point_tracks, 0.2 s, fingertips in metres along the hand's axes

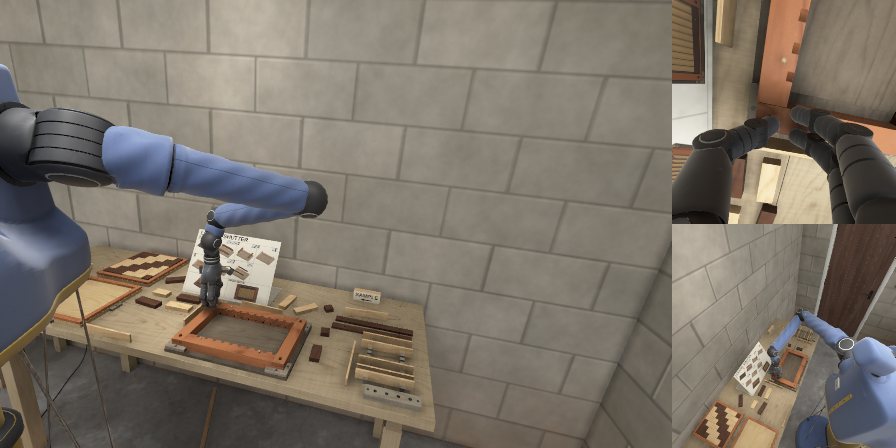R -502 316 1265, -9 95 31, -6 30 -95, 11, tips 0 -17 176, 15 17 178, -15 17 178. Base. Camera 790, 9 -95 -29
0: (211.4, 273.8, 1.228)
1: (213.9, 298.1, 1.279)
2: (210.5, 302.2, 1.250)
3 thumb: (0.000, -0.017, 0.176)
4 index: (0.015, 0.017, 0.178)
5 middle: (-0.015, 0.017, 0.178)
base: (0.000, 0.000, 0.000)

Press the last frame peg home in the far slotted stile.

0: (211.8, 274.1, 1.229)
1: (214.5, 298.2, 1.282)
2: (210.3, 303.1, 1.246)
3 thumb: (0.000, -0.023, 0.178)
5 middle: (-0.015, 0.017, 0.177)
